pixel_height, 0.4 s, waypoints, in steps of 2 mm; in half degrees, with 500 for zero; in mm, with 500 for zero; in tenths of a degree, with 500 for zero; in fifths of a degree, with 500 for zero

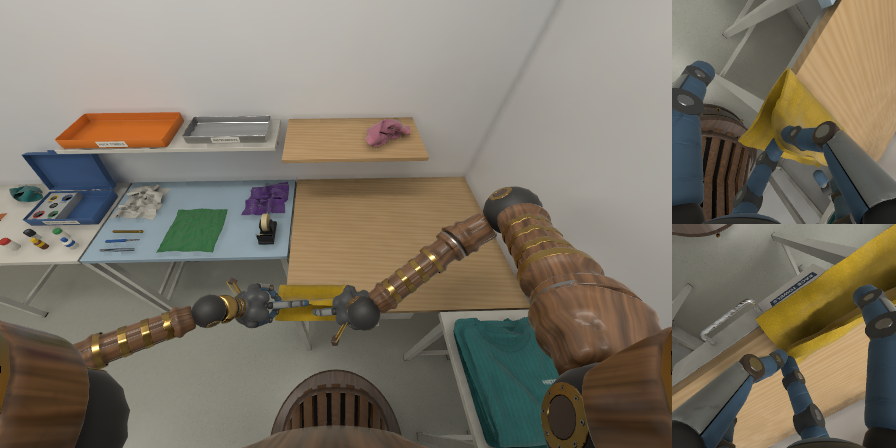R 43 881 316, -10 91 40, -21 -41 89, 0, tips 0 -7 181, 115 0 177, 1 6 182, -116 0 177. L -210 883 324, 43 82 38, -2 -41 91, 0, tips 0 9 177, 116 0 177, -1 -10 177, -116 0 177. Base. Head 0 52. Camera 1730, 0 79 61, 100 0 0

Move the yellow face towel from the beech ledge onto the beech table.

R347310416501500500500t500533476i500500500m499453464r500500500 L277307414504499501500t500477483i500500500m501535473r500500500 B500500500 E500500
